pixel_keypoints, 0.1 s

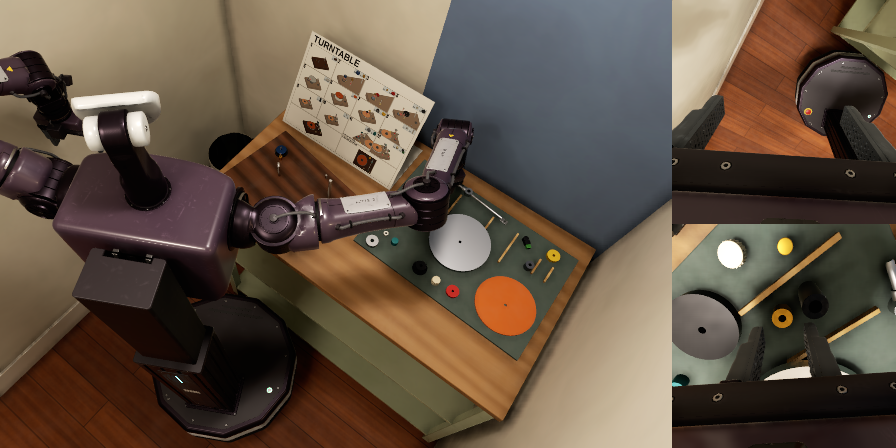R 286 -80 1459, -6 47 88, 94 -26 20, 36. L -675 -209 1313, -6 47 88, 99 16 -2, 110. Base. Camera 1293, 6 -47 -88

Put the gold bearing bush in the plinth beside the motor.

R604431515586467514603461513 L223334500267385500219374500
